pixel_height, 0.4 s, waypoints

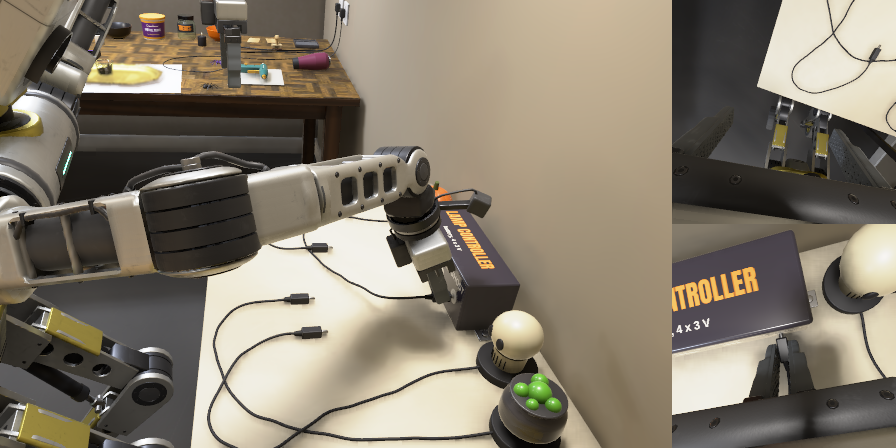R 185 466 599, 41 91 6, 15 0 -99, 12. L -165 262 921, 0 100 0, 27 0 -96, 110. Base. Camera 519, 4 52 85, 100 -7 0

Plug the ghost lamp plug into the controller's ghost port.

R449289053500500498488 L230069256 B500500500
